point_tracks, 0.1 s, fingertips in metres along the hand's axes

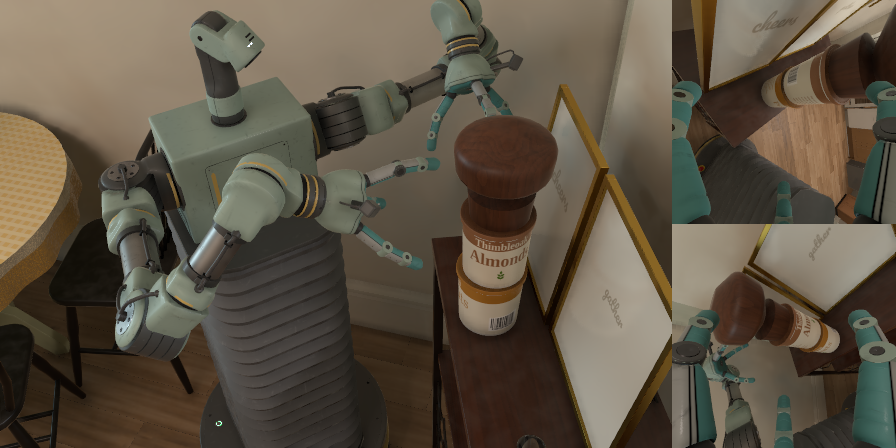R 104 -20 1058, 88 11 47, -37 78 51, 142, tips 0 -82 146, 71 41 147, -71 41 147. L 266 -162 1324, 18 98 -5, 4 -6 -100, 142, tips 0 95 138, 82 -48 138, -82 -47 139. Camera 2049, -8 -74 -67
0: (334.3, 199.2, 1.001)
1: (429.5, 164.0, 1.017)
2: (383.5, 250.9, 1.099)
3 thumb: (0.000, -0.082, 0.146)
4 index: (0.071, 0.041, 0.147)
5 middle: (-0.071, 0.041, 0.147)
10: (466.8, 72.1, 1.330)
11: (490.4, 126.6, 1.243)
12: (468.8, 142.9, 1.404)
13 thumb: (0.000, 0.095, 0.138)
14 index: (0.082, -0.048, 0.138)
15 middle: (-0.082, -0.047, 0.139)

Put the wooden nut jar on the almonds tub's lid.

done
